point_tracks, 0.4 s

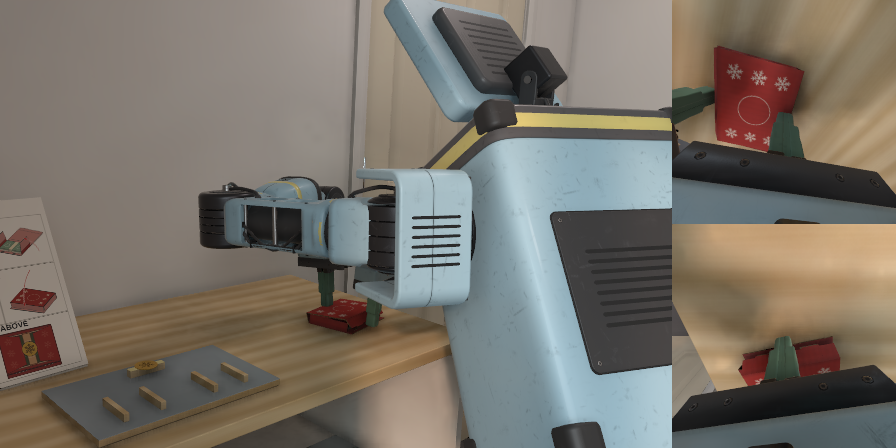R 74 195 1341, -10 97 23, -55 14 -82, 0. L -19 161 1399, 4 99 14, -84 -4 54, 0. Base. Camera 450, 4 -98 -18
0: (378.6, 262.5, 1.314)
1: (374.0, 317.6, 1.350)
2: (369.0, 320.1, 1.333)
10: (323.7, 243.3, 1.383)
11: (322.1, 298.6, 1.405)
12: (329.9, 299.6, 1.394)
base: (0.000, 0.000, 0.000)

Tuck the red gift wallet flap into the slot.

0: (375.7, 262.0, 1.318)
1: (370.7, 316.8, 1.354)
2: (365.7, 319.3, 1.338)
10: (320.3, 245.8, 1.388)
11: (327.8, 301.9, 1.398)
12: (335.6, 301.1, 1.386)
